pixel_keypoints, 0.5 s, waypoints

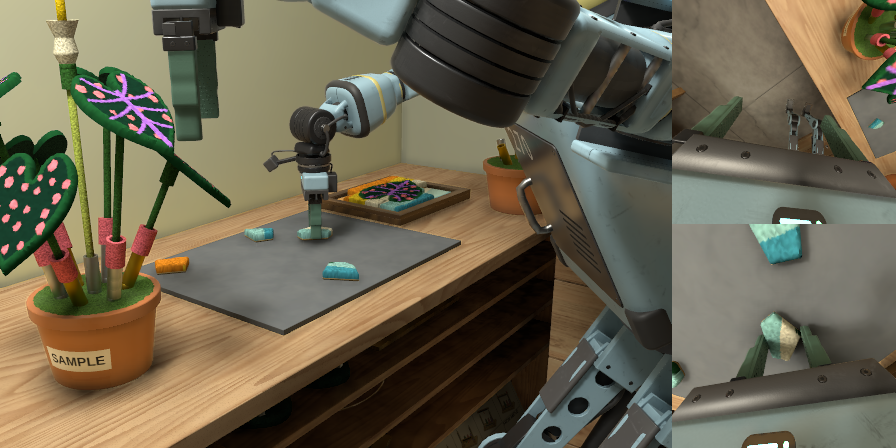R -42 9 1475, 1 96 29, -11 -29 95, 46. L -124 -99 664, 2 95 30, -4 -30 95, 110. Base. Camera 470, -2 -96 -29

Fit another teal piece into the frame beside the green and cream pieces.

R477399495480493497477480493 L353136500
